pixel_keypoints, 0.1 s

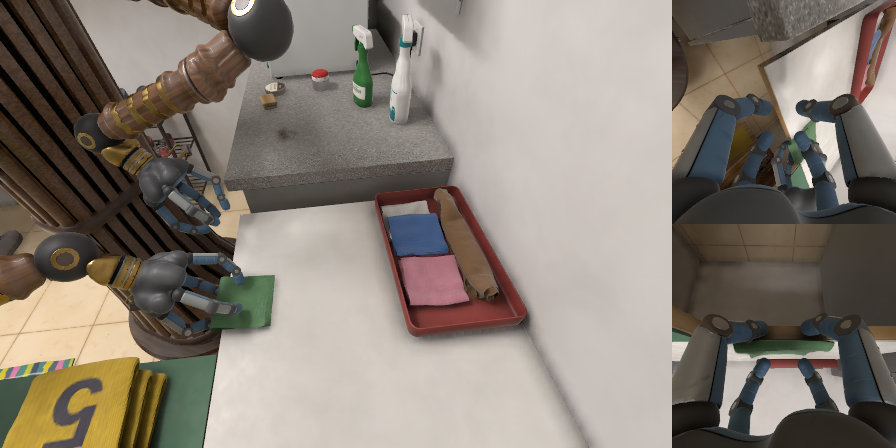R -232 163 666, 75 39 54, 38 -91 12, 70, tips 0 -44 179, 46 0 179, 0 45 178, -45 0 179. L -302 -20 765, 69 60 41, 66 -75 0, 53, tips 0 37 179, 37 0 179, 0 -36 179, -37 0 179. Base. Camera 1419, -5 -68 -74

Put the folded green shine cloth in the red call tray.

R332587499383637497399584495t500505498i492500498m500493498r508500497 L334439500386472500369501500i500500500m500500500r500500500 B500500500
